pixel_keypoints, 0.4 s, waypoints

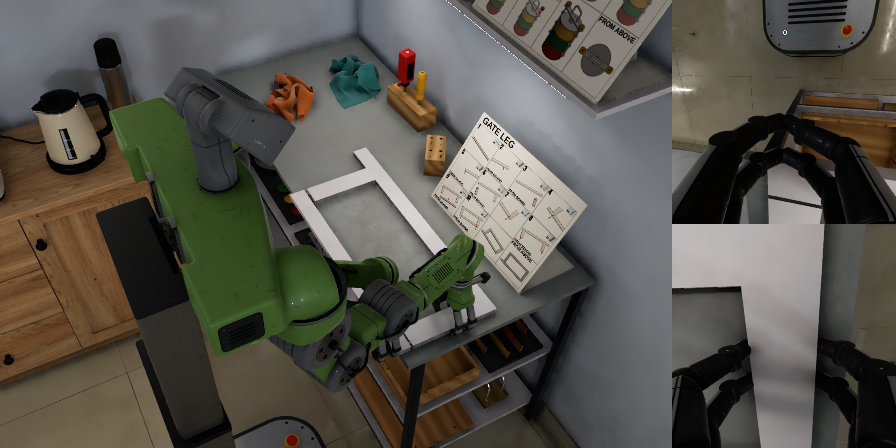R 297 240 1756, 1 68 73, 44 65 -62, 52, tips 18 -35 146, 18 34 146, -18 34 146, -18 -35 145. L 115 316 1684, 9 80 59, -43 -50 75, 0, tips 19 4 146, 18 -5 147, -18 -5 145, -18 4 145. Base. Camera 1463, -1 -68 -73

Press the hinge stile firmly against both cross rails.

R617598500605629497618653502t500548475i500436454m500435454r500565454 L547634500548683500552691500t499458460i500554433m500552441r500448439 B500499500
